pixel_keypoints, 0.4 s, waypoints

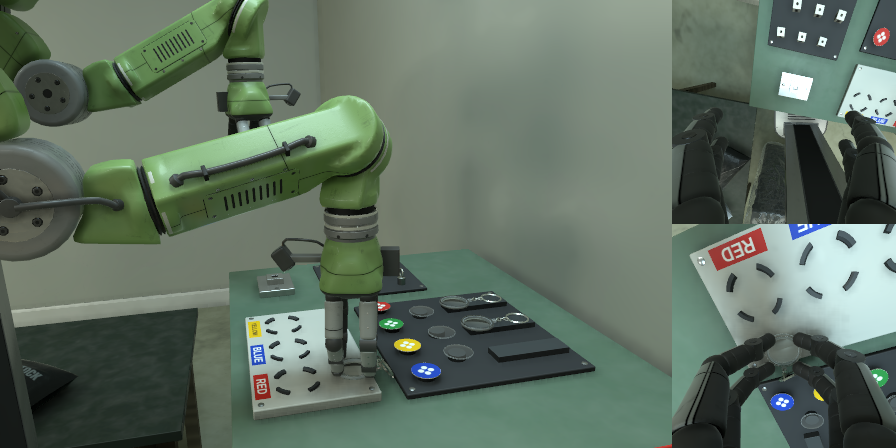R 21 157 605, 3 97 25, 9 -25 96, 18, tips 19 -16 146, 18 18 147, -18 17 146, -18 -19 147. L -142 -88 874, 3 97 25, 37 22 -90, 126, tips 18 74 147, 18 -74 147, -18 -74 147, -18 74 147. Base. Camera 319, -3 -97 -25

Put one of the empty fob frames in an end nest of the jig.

R512528490514682503515668479t500502499i500494498m500496498r500506498 L411314500 B500500500
